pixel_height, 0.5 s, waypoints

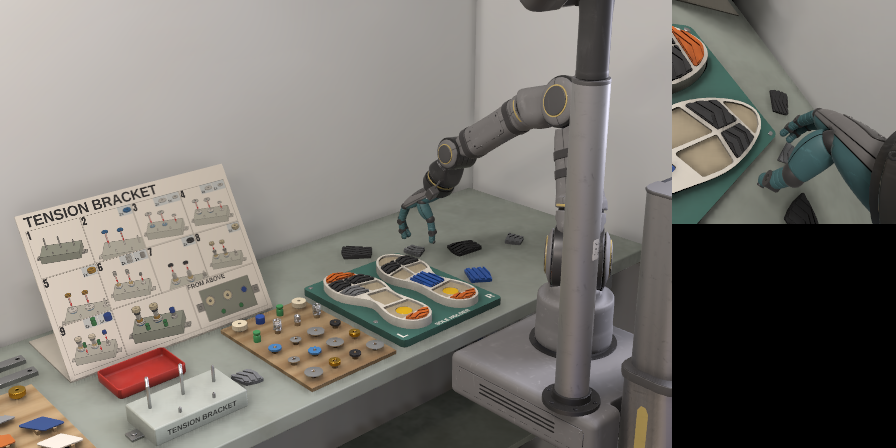R 146 773 1855, 6 100 -6, -73 9 68, 57, tips 12 4 105, 18 74 106, 4 74 105. Base. Camera 844, -1 37 93, 100 4 0

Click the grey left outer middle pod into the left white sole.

R424225055507487508501t500500500i500500500m500500500
